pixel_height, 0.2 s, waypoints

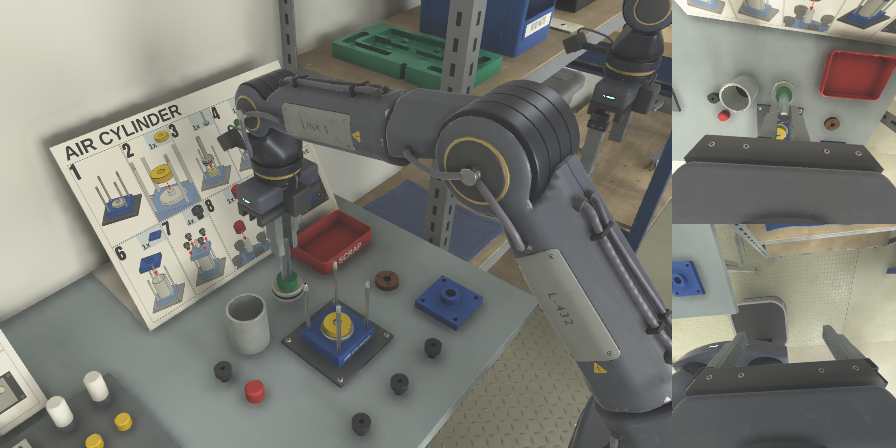R 409 444 738, 0 100 0, 67 0 74, 110. L -82 521 610, -1 100 0, 67 0 75, 15. Base. Camera 650, -1 62 78, 100 1 0

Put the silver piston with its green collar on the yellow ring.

R602147207500500500500 L289221178500500500485 B500500500
